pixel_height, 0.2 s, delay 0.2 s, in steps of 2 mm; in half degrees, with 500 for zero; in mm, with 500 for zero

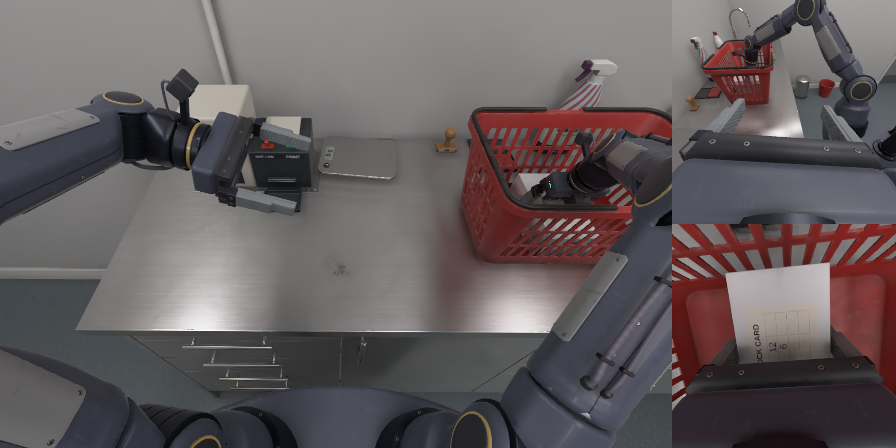R 503 576 518, 0 94 34, 100 0 -1, 106. L -58 308 336, 96 27 -9, -12 8 -99, 110. Camera 1543, 0 78 62, 100 0 0

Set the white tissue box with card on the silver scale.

R545203484500500500496 L294172617500500500500
